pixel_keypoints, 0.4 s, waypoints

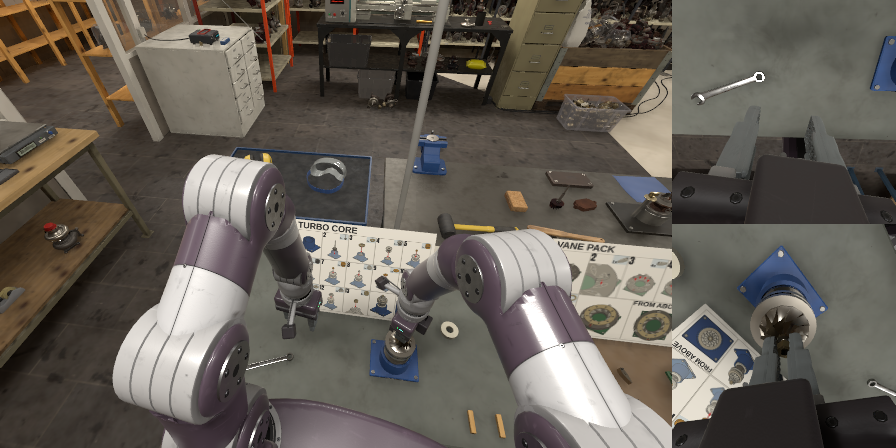R 167 272 753, 1 69 72, -60 58 -55, 12. L -82 237 741, 0 69 72, 96 20 -20, 46. Base. Camera 1789, 0 -70 -72

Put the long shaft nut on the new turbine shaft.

R575626497570659489563663505 L461604500 B500500500
